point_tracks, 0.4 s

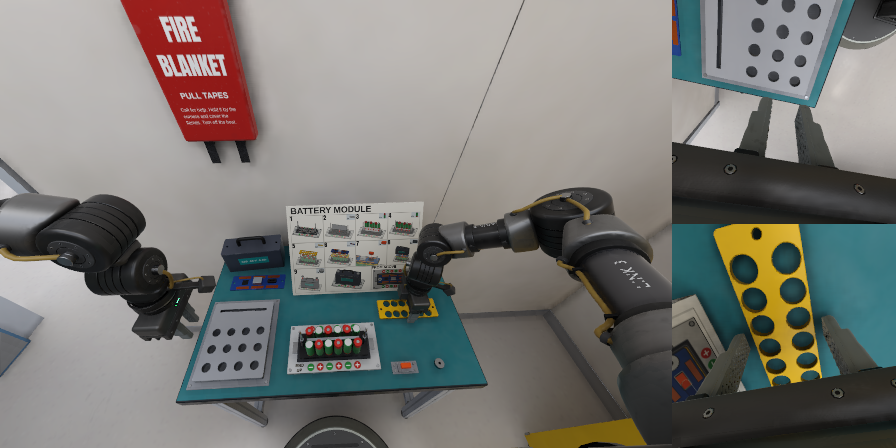R 225 260 746, 0 71 70, 4 70 -71, 73. L -317 220 511, 0 71 70, 5 70 -71, 25. Base. Head -2 45. Camera 710, 0 -71 -70
0: (415.8, 285.7, 0.662)
1: (403.0, 292.2, 0.779)
2: (410.5, 320.4, 0.713)
10: (158.9, 297.8, 0.427)
11: (183.9, 335.7, 0.495)
12: (192.1, 314.8, 0.527)
base: (0.000, 0.000, 0.000)
head: (-0.030, 0.781)

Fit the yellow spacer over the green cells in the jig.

0: (415.5, 286.2, 0.664)
1: (402.8, 292.7, 0.781)
2: (410.3, 320.8, 0.715)
10: (158.9, 297.8, 0.427)
11: (183.9, 335.7, 0.496)
12: (192.0, 314.8, 0.527)
